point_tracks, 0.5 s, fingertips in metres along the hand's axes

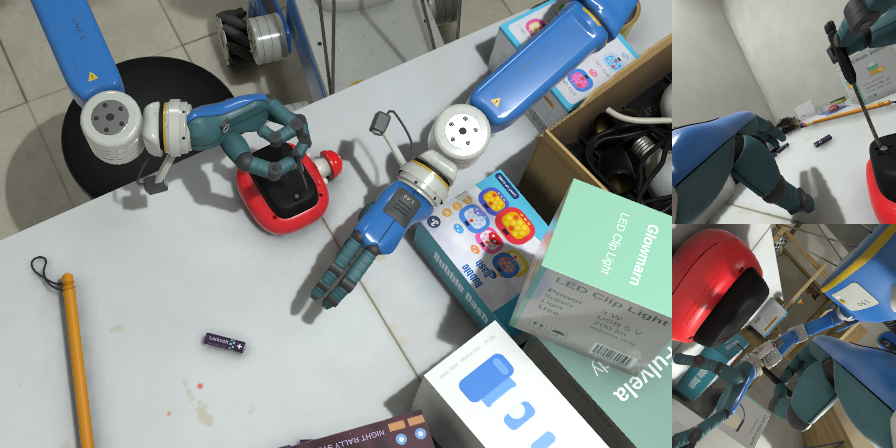R -37 -75 1303, 82 54 -21, 58 -73 37, 0, tips 19 35 107, 19 52 108, 7 45 62. L -2 59 1352, -58 65 49, 24 -44 87, 85, tips 15 3 124, 21 -97 125, 4 -97 125. Base. Camera 1289, 6 -44 -90
0: (221.1, 104.7, 1.328)
1: (298.0, 164.3, 1.300)
2: (308.1, 152.1, 1.307)
3 thumb: (0.019, 0.035, 0.107)
4 index: (0.019, 0.052, 0.108)
5 middle: (0.007, 0.045, 0.062)
10: (393.4, 206.5, 1.293)
11: (343.8, 252.2, 1.398)
12: (322.4, 293.3, 1.307)
13 thumb: (0.015, 0.003, 0.124)
14 index: (0.021, -0.097, 0.125)
15 middle: (0.004, -0.097, 0.125)
base: (0.000, 0.000, 0.000)

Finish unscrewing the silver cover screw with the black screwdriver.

0: (294.3, 74.2, 1.348)
1: (291.4, 163.5, 1.300)
2: (308.6, 162.6, 1.301)
3 thumb: (0.019, 0.038, 0.106)
4 index: (0.020, 0.048, 0.104)
5 middle: (0.007, 0.044, 0.064)
10: (393.8, 206.5, 1.293)
11: (344.2, 252.1, 1.398)
12: (322.9, 293.5, 1.307)
15 middle: (0.003, -0.097, 0.125)
